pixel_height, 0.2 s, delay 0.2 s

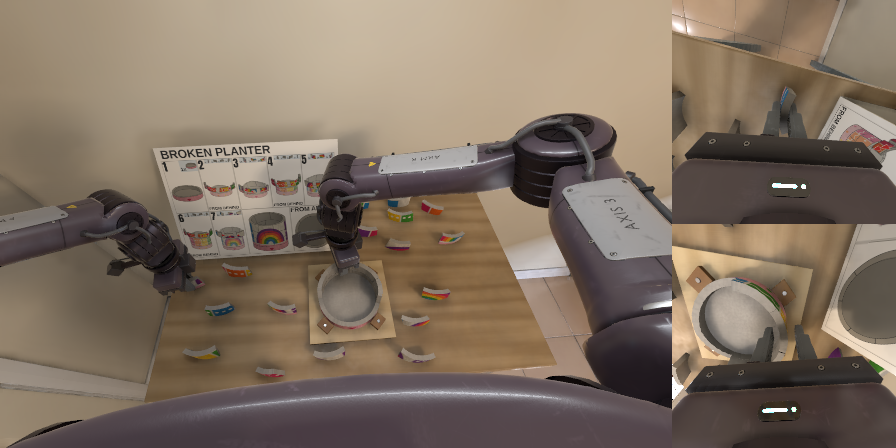R 12 633 316, 0 100 0, -30 1 95, 30. L -363 668 279, -1 100 0, -23 0 97, 10. Base. Camera 700, 0 82 57, 100 0 0

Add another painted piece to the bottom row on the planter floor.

R359249110500502502500 L190277079500512501490 B500500500
